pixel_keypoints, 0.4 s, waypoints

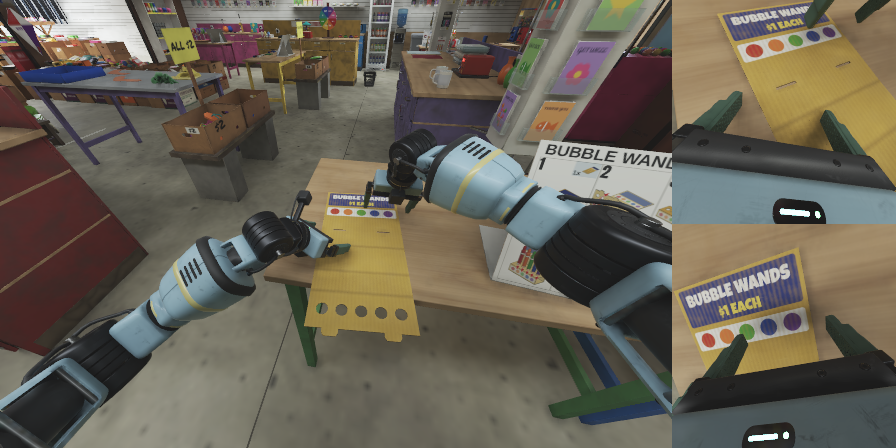R 145 -52 637, -4 45 89, 99 12 -2, 110. L -21 32 585, 49 4 87, 77 46 -45, 110. Base. Head 3 43. Camera 439, 0 -73 -68

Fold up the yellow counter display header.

R562434508527468507572477507 L464522519510543521472504518 B500500500
